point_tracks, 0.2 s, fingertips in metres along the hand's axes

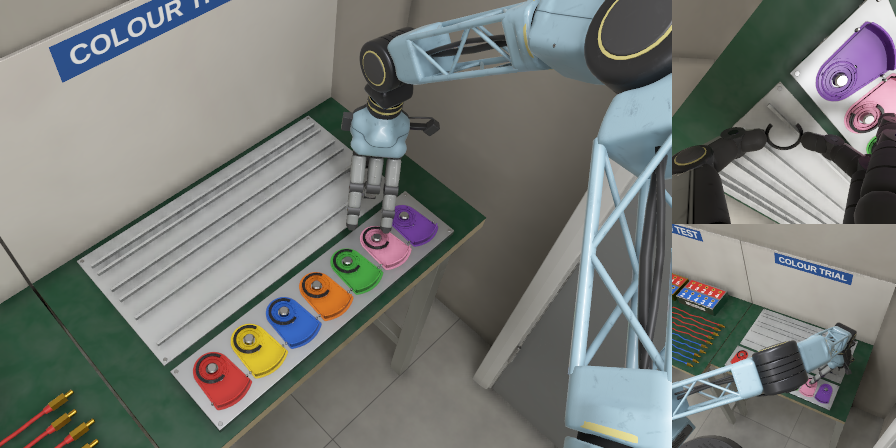R 61 -92 1194, -10 58 81, -3 81 -58, 41, tips 0 -33 158, 30 120 161, 0 31 160, -30 118 162. Camera 951, 6 -58 -81
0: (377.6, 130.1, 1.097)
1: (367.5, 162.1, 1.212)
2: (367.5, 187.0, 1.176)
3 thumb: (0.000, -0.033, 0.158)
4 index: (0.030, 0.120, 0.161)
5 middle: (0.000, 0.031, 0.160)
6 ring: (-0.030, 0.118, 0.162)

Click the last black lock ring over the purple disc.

0: (396.3, 144.3, 1.080)
1: (382.6, 179.1, 1.189)
2: (387.4, 198.4, 1.163)
3 thumb: (0.000, -0.032, 0.157)
4 index: (0.030, 0.119, 0.161)
5 middle: (0.000, 0.029, 0.159)
